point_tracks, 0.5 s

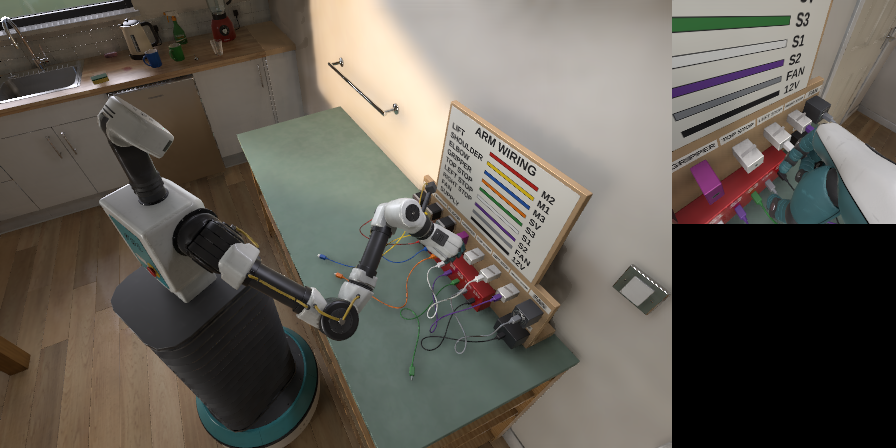R 327 71 1030, 34 35 87, 78 41 -47, 15, tips 14 26 124, 15 68 125, 6 43 74, -10 40 66, -22 39 60. Base. Camera 1039, -6 -69 -72
0: (446.0, 234.4, 0.925)
1: (443.5, 245.2, 1.038)
2: (454.8, 250.6, 1.022)
3: (0.014, 0.026, 0.124)
4: (0.015, 0.068, 0.125)
5: (0.006, 0.043, 0.074)
6: (-0.010, 0.040, 0.066)
7: (-0.022, 0.039, 0.060)
base: (0.000, 0.000, 0.000)

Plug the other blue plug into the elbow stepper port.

0: (424.5, 223.5, 0.985)
1: (409.7, 237.5, 1.097)
2: (421.0, 238.3, 1.096)
